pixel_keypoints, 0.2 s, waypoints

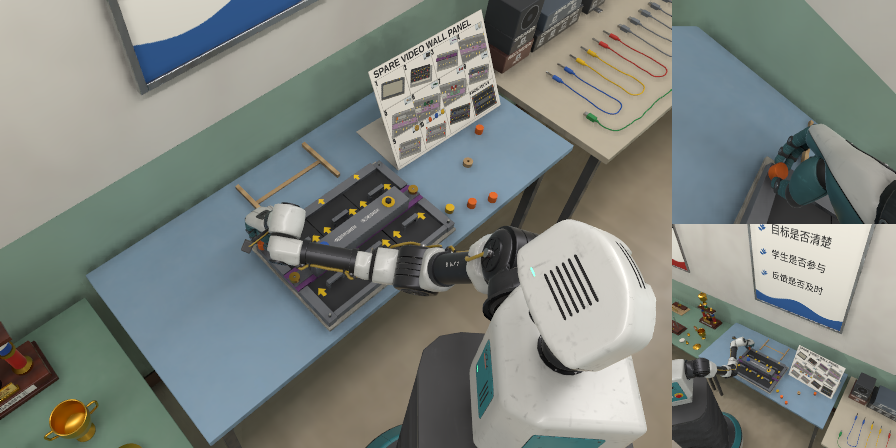R -189 45 1562, -1 56 83, -66 -62 42, 15, tips 15 29 124, 23 59 125, 6 58 124, -10 43 56, -22 42 51. Base. Camera 1367, -1 -57 -82

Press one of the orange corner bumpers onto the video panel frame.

R421484502428528503423521499t503530488i498486494m499489495r500500500l500500500 B500500500
